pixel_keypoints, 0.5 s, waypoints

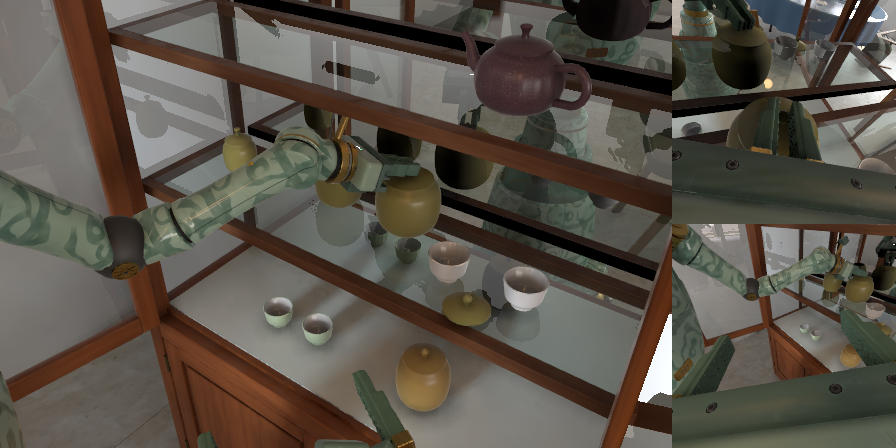R -34 144 466, -29 -39 87, 93 -34 16, 110. L 119 -95 1044, 85 1 53, 46 50 -74, 11. Camera 632, -2 -83 -56

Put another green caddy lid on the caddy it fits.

R500917500 L510405500581424489562401510
